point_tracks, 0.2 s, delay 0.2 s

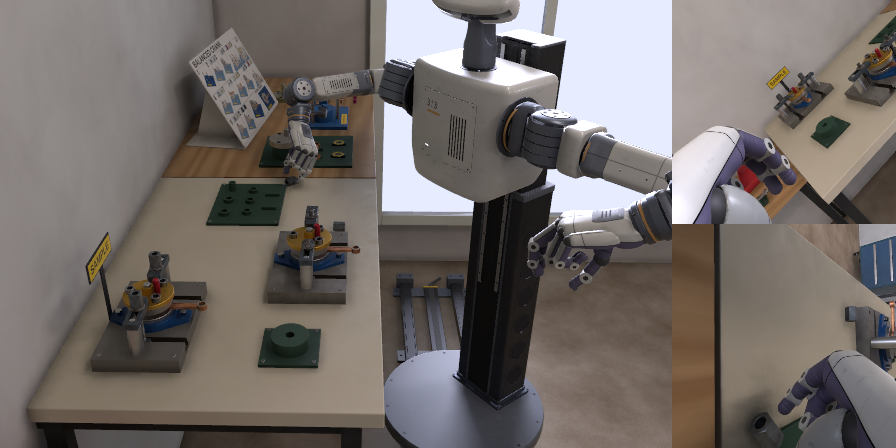R -117 -135 1932, -47 85 25, 62 52 -59, 22, tips 15 21 124, 15 72 125, 6 44 74, -10 40 66, -21 39 60. L 320 71 1029, -28 78 55, 90 42 -14, 38, tips 15 -20 124, 24 -73 125, 6 -73 125, -10 -40 66, -22 -39 59. Camera 842, -1 -88 -48
0: (312.2, 134.1, 1.901)
1: (287.4, 169.5, 1.944)
2: (296.3, 176.8, 1.919)
3: (0.015, 0.021, 0.124)
4: (0.015, 0.072, 0.125)
5: (0.006, 0.044, 0.074)
6: (-0.010, 0.040, 0.066)
7: (-0.021, 0.039, 0.060)
10: (598.1, 205.6, 0.963)
11: (576.5, 280.8, 1.025)
12: (538.7, 263.5, 1.033)
13: (0.015, -0.020, 0.124)
14: (0.024, -0.073, 0.125)
15: (0.006, -0.073, 0.125)
16: (-0.010, -0.040, 0.066)
17: (-0.022, -0.039, 0.059)

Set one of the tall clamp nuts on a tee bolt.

0: (312.5, 138.5, 1.907)
1: (288.5, 174.4, 1.947)
2: (295.3, 180.1, 1.928)
3: (0.015, 0.028, 0.124)
4: (0.015, 0.064, 0.126)
5: (0.006, 0.044, 0.075)
6: (-0.010, 0.040, 0.067)
10: (598.1, 205.6, 0.963)
11: (576.5, 280.8, 1.025)
12: (538.7, 263.4, 1.033)
13: (0.015, -0.020, 0.125)
